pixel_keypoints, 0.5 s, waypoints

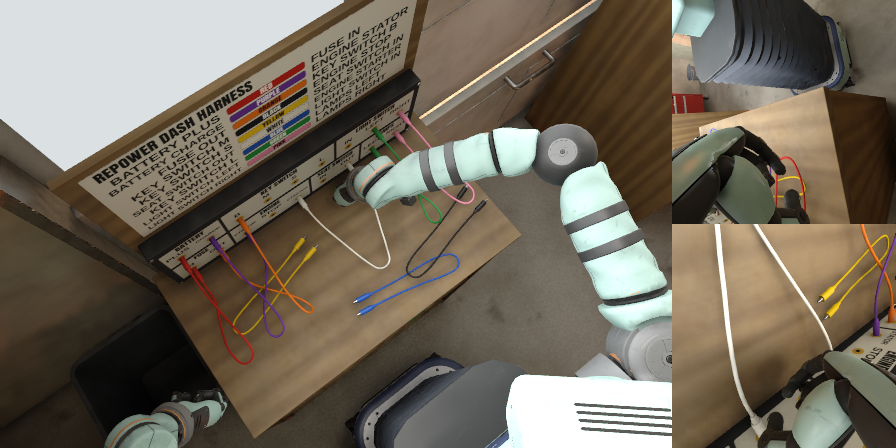R 32 -91 1096, 10 -48 87, -72 57 40, 11, tips 15 24 90, 15 57 92, 5 37 57. L -234 283 888, -38 -20 90, -91 -11 -40, 10, tips 14 -23 90, 14 -56 91, 5 -36 63. Base. Camera 1075, 0 -31 -95

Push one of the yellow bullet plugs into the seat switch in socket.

R499515469505470479491479473t499500500i500499500m500500504 L372809500351750500370750500t500500500i499500500m500500500 B500500500
